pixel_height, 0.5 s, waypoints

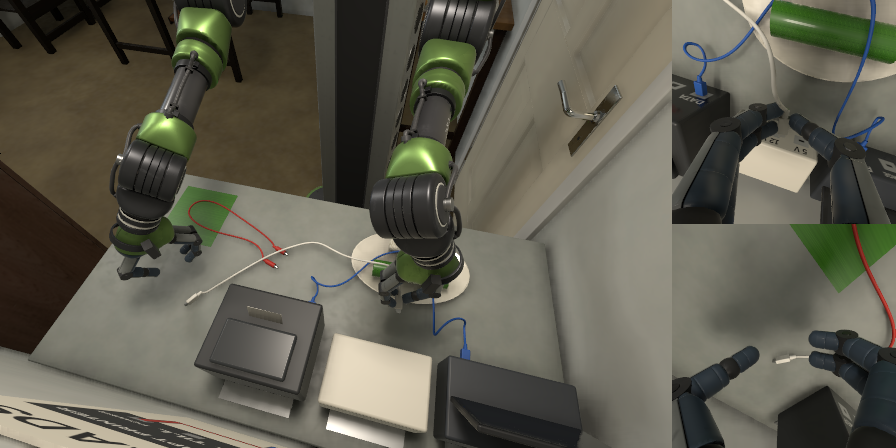R -324 572 282, 0 100 0, 79 0 61, 46, tips 0 -32 130, 12 31 131, -12 31 131. L 111 527 200, -20 98 -6, 98 19 -8, 7, tips 0 14 145, 12 -8 147, -12 -13 147. Base. Camera 635, 0 83 55, 100 0 0

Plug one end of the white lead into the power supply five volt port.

R172264063500500500501t500500500i500500500m500500500 L413330051493511478493t500492497i500507497m500506498 B500500500
